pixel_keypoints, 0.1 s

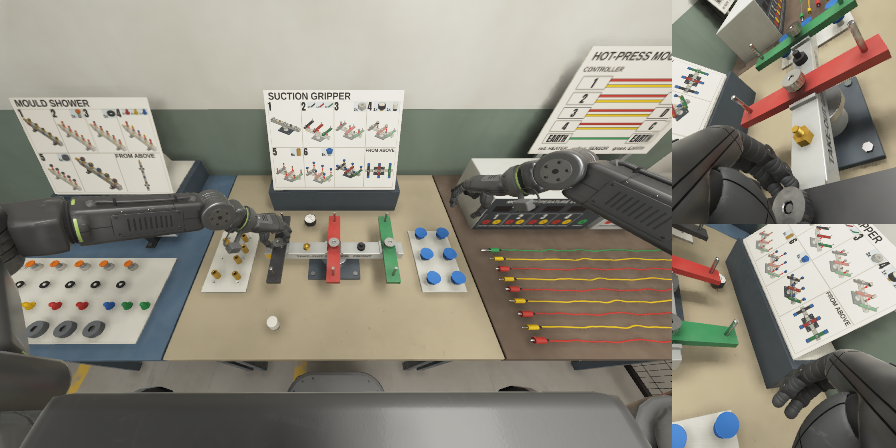R 327 -40 570, 0 62 79, -64 -60 47, 40, tips 13 13 105, 20 65 106, 5 65 105, -9 34 55, -18 33 50. L -162 52 629, 0 61 79, -89 36 -28, 23, tips 14 -21 104, 20 -56 105, 5 -57 105, -8 -34 54, -18 -33 49. Base. Head 0 52. Camera 648, 0 -61 -79

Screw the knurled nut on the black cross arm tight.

R652419500t500500500i500500500m500500500r500500500l500500500 L431485500437529504446524495t501477493i499509497m499512495r500500498l501500499 B500500500 E501499
